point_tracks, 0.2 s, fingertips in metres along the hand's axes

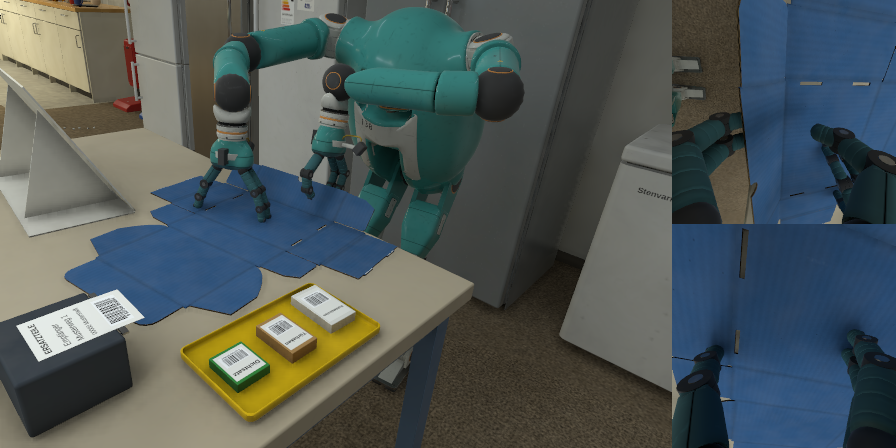R -220 -33 989, -9 93 35, 96 17 -22, 126, tips 0 -77 145, 12 76 146, -12 74 146. L -34 -60 1003, -18 95 26, -53 13 -84, 57, tips 0 36 134, 12 -38 136, -12 -38 136. Base. Camera 443, 7 -89 -45
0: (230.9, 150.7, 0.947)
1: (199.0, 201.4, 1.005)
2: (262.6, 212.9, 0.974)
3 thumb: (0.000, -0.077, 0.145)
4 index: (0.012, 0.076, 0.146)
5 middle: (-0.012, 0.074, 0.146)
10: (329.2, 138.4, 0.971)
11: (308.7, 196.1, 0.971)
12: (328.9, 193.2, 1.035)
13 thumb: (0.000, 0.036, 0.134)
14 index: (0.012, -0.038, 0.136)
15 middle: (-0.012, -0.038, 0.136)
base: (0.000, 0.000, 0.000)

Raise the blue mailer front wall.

0: (230.4, 159.7, 0.958)
1: (200.5, 209.3, 1.017)
2: (260.5, 220.7, 0.986)
3 thumb: (0.000, -0.064, 0.150)
4 index: (0.012, 0.054, 0.152)
10: (321.8, 133.0, 0.942)
11: (303.1, 192.2, 0.948)
12: (320.2, 189.9, 1.000)
14 index: (0.012, -0.033, 0.135)
15 middle: (-0.012, -0.034, 0.135)
